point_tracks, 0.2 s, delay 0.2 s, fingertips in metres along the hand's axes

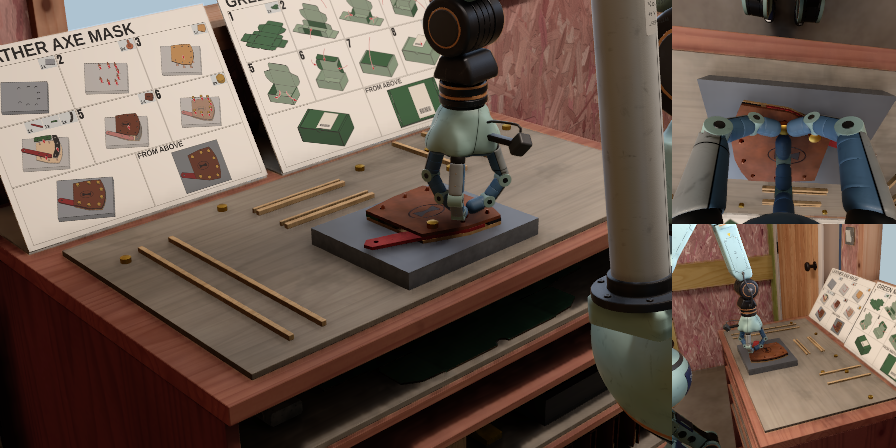R 164 -13 1446, 4 91 40, -97 14 -22, 9, tips 0 -12 132, 11 6 132, -11 6 132. Base. Camera 630, -4 -92 -40
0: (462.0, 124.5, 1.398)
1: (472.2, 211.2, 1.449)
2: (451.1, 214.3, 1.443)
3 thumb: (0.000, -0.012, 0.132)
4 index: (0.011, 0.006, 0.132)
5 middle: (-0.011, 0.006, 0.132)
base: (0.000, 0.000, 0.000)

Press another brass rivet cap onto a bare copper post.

0: (462.1, 129.5, 1.400)
1: (469.1, 216.3, 1.451)
2: (454.5, 218.5, 1.447)
3 thumb: (0.000, -0.010, 0.130)
4 index: (0.006, 0.004, 0.129)
5 middle: (-0.007, 0.004, 0.129)
